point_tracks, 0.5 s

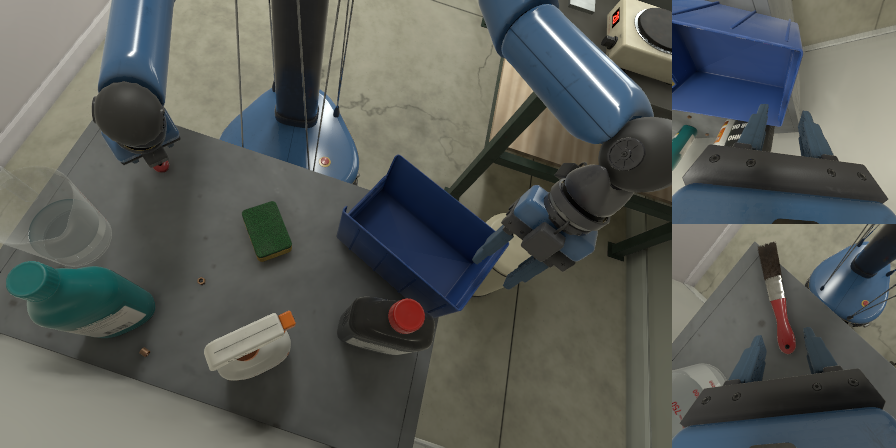R -330 -137 666, -36 -2 93, 82 -49 30, 54. L 234 61 546, -35 58 73, 75 65 -16, 44. Camera 1564, 12 -37 -92
0: (140.0, 131.4, 0.554)
1: (128.1, 154.9, 0.655)
2: (168.4, 136.8, 0.677)
10: (562.4, 215.2, 0.458)
11: (514.8, 279.7, 0.541)
12: (478.9, 250.3, 0.551)

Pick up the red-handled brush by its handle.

0: (141.3, 131.4, 0.558)
1: (128.9, 154.1, 0.659)
2: (168.7, 135.7, 0.681)
10: (563.7, 215.7, 0.460)
11: (516.1, 280.5, 0.542)
12: (480.3, 251.0, 0.553)
